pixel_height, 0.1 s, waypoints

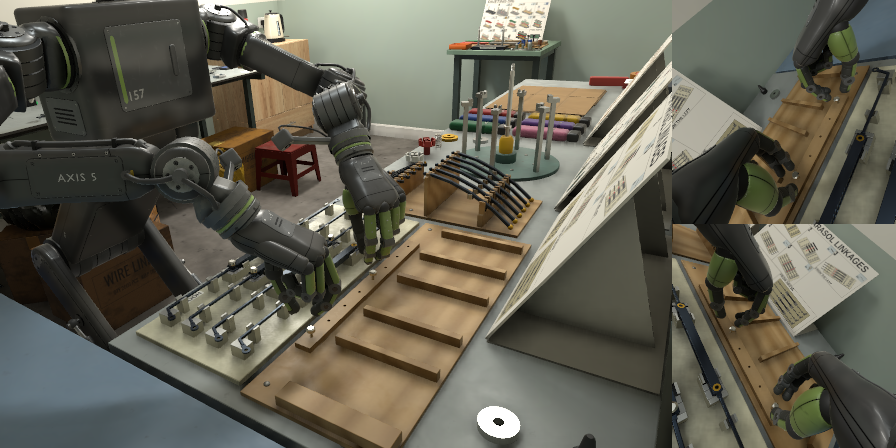R -61 366 543, 5 100 0, 100 -5 -7, 14, tips 15 32 125, 24 62 126, 7 62 126, -10 40 66, -22 39 59. L 28 367 679, 2 100 -3, -44 4 90, 15, tips 15 -32 124, 24 -62 126, 6 -62 125, -10 -40 64, -21 -39 58. Base. Camera 420, -2 43 90, 100 6 0

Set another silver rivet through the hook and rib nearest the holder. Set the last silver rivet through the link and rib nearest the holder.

R306309049500501499501t500500500i500500500m500500500r500500500l501500499 L371254048499499500499t500500500i500500500m500500500r500500502l500500501 B499501500
